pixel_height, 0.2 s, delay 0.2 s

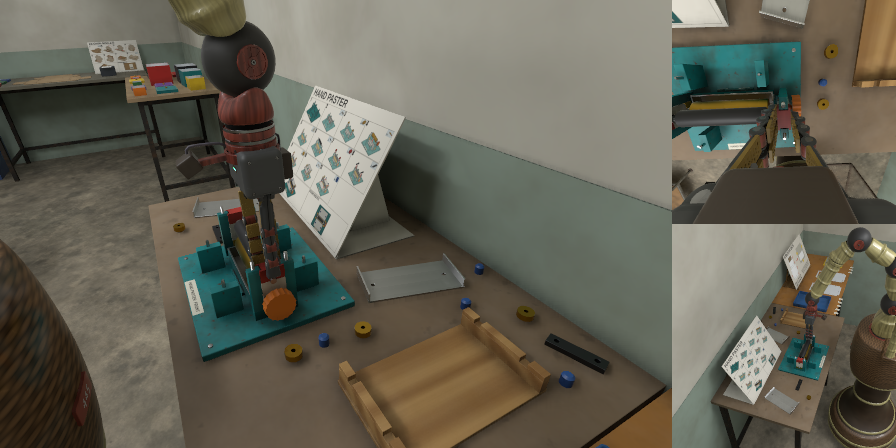R -111 320 469, 1 100 0, 45 -1 -89, 20. Base. Camera 433, -2 49 87, 100 3 0

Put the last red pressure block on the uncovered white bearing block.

R268259113500500500515 B500500500
